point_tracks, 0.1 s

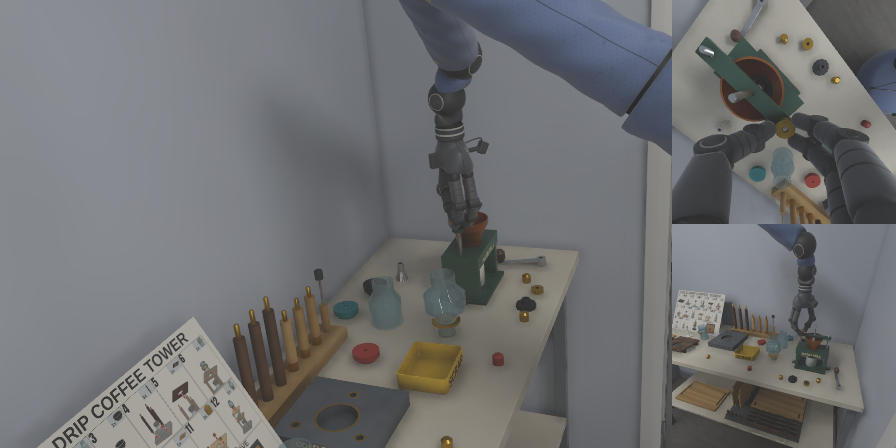R 263 -16 1642, 14 92 37, 29 32 -90, 17, tips 0 -22 177, 15 19 178, -15 16 178. Base. Camera 1620, -13 -92 -37
0: (451.6, 163.3, 1.598)
1: (452.7, 213.2, 1.659)
2: (460.0, 218.5, 1.626)
3: (0.000, -0.022, 0.177)
4: (0.015, 0.019, 0.178)
5: (-0.015, 0.016, 0.178)
base: (0.000, 0.000, 0.000)

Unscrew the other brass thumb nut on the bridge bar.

0: (451.2, 163.4, 1.597)
1: (451.9, 215.0, 1.650)
2: (459.8, 216.7, 1.634)
3: (0.000, -0.012, 0.174)
4: (0.015, 0.009, 0.175)
5: (-0.015, 0.010, 0.176)
